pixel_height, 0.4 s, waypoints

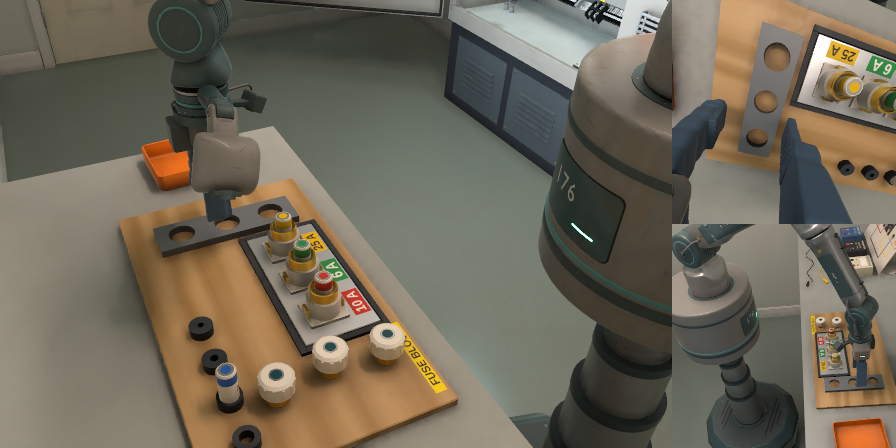R -154 495 694, 2 100 -4, 41 -4 -91, 68. Camera 566, 0 60 80, 100 0 0

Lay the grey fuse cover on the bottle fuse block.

R219235024500499500500
